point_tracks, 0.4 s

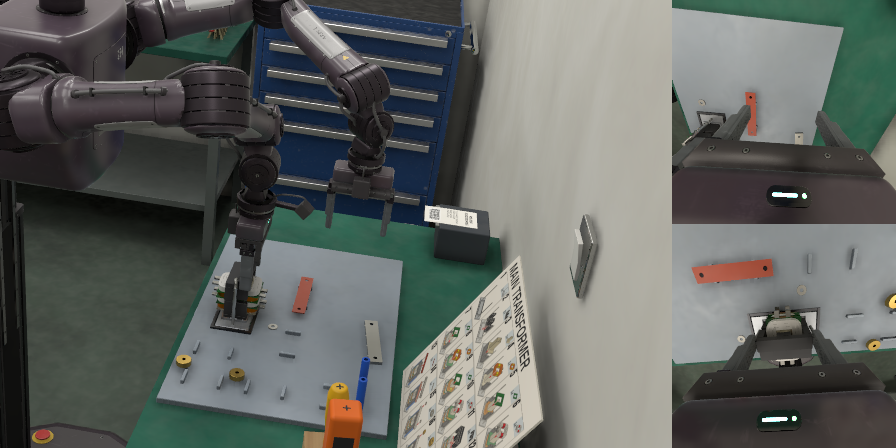R -155 85 1715, -12 88 46, -11 45 -89, 80. L 39 2 1819, -12 88 46, 99 15 -4, 95. Base. Camera 975, 12 -88 -46
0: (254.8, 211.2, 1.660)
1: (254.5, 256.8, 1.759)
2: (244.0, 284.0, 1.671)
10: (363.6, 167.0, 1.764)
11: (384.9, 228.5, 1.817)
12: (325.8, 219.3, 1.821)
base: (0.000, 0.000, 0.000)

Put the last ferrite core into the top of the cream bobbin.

0: (254.7, 214.4, 1.662)
1: (253.9, 261.2, 1.757)
2: (244.4, 285.7, 1.677)
10: (363.7, 166.8, 1.764)
11: (385.0, 228.2, 1.816)
12: (325.8, 219.1, 1.821)
